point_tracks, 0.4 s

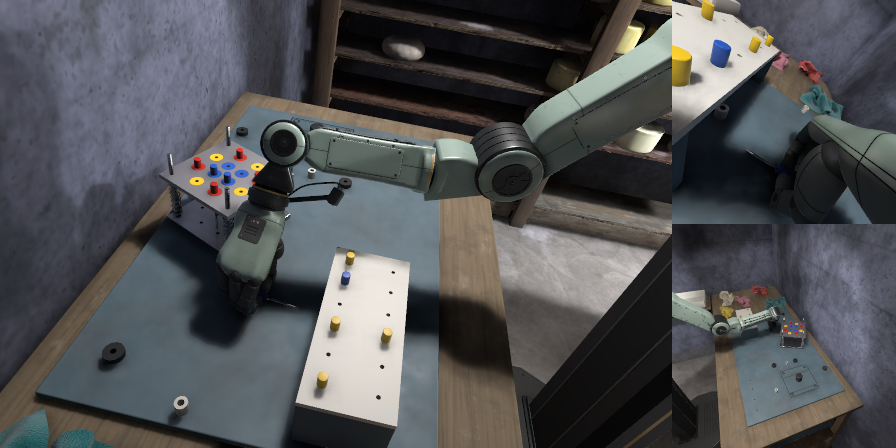R -132 126 751, -12 74 66, -36 59 -73, 1, tips 22 40 128, 25 67 131, 8 52 88, -13 49 79. Base. Camera 1493, 12 -75 -66
0: (256.6, 247.5, 0.672)
1: (259.3, 293.8, 0.759)
2: (253.3, 302.7, 0.744)
3: (0.022, 0.040, 0.128)
4: (0.025, 0.067, 0.131)
5: (0.008, 0.052, 0.088)
6: (-0.013, 0.049, 0.079)
base: (0.000, 0.000, 0.000)

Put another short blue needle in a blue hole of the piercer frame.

0: (256.6, 242.2, 0.665)
1: (259.2, 289.7, 0.751)
2: (253.4, 298.2, 0.737)
3: (0.023, 0.044, 0.127)
4: (0.025, 0.064, 0.129)
5: (0.008, 0.052, 0.082)
6: (-0.013, 0.049, 0.074)
